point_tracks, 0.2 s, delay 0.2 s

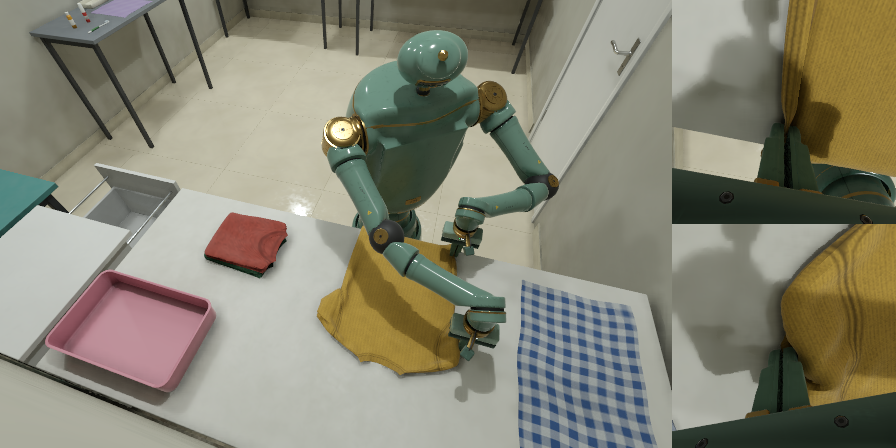R 348 331 938, 3 66 75, -95 -21 22, 2. L 386 92 1127, 4 62 78, -95 -22 22, 3. Base. Camera 964, -3 -62 -78
0: (475.2, 325.1, 0.849)
1: (467.1, 345.9, 0.936)
2: (458.8, 343.6, 0.941)
10: (462.6, 229.0, 1.033)
11: (449.8, 250.5, 1.129)
12: (457.0, 252.2, 1.124)
base: (0.000, 0.000, 0.000)

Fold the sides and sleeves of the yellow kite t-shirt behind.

0: (475.8, 324.8, 0.846)
1: (467.4, 345.6, 0.933)
2: (459.4, 343.3, 0.938)
10: (462.3, 229.1, 1.033)
11: (450.0, 250.6, 1.130)
12: (456.3, 252.0, 1.125)
